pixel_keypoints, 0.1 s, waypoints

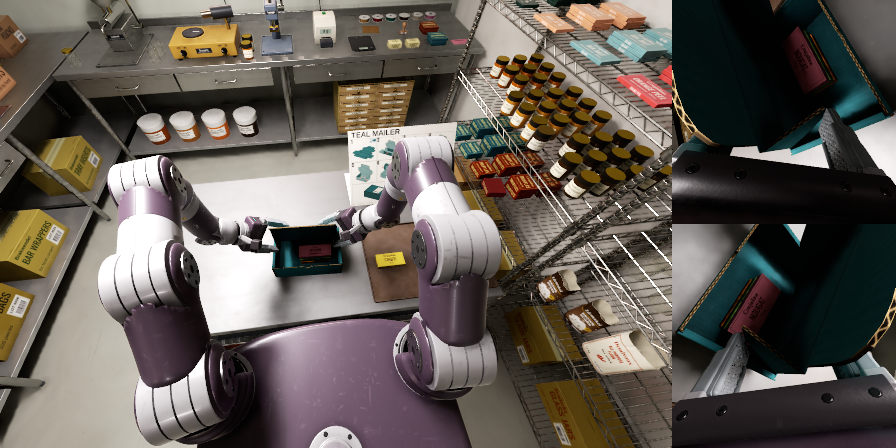R -18 28 876, -70 25 67, -56 -78 -28, 79. L -183 41 865, 66 11 74, -43 87 25, 80. Base. Head -8 56. Camera 905, 0 -56 -83

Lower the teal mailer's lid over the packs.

R521514513502538517488508517 L409529518437546521446511521 B500500500 E503498
